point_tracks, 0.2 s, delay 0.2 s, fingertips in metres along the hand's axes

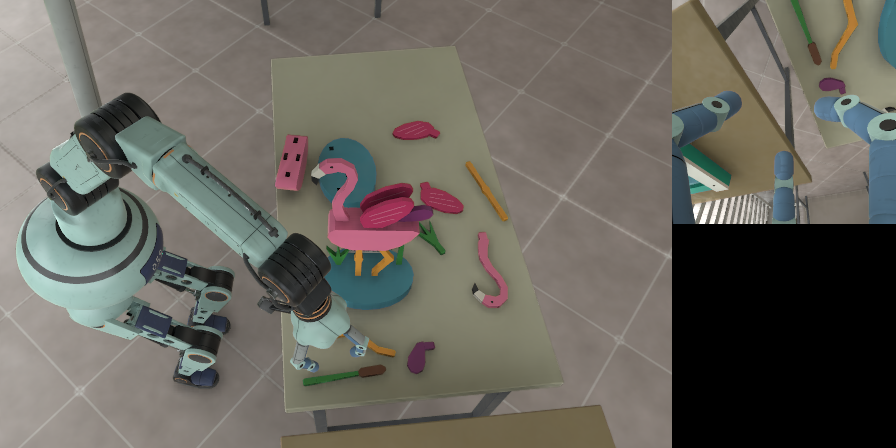R -4 207 917, 20 58 79, 73 -63 28, 63, tips 0 -46 147, 31 18 147, -31 18 147. Base. Camera 1201, -1 -54 -84
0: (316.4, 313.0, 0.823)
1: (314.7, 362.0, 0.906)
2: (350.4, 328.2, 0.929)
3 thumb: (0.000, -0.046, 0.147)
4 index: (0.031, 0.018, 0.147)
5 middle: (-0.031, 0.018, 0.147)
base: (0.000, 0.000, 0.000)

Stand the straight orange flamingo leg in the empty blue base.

0: (358.3, 319.1, 0.825)
1: (361.0, 367.7, 0.904)
2: (393.0, 348.2, 0.911)
3 thumb: (0.000, -0.036, 0.146)
4 index: (0.022, 0.013, 0.145)
5 middle: (-0.022, 0.013, 0.145)
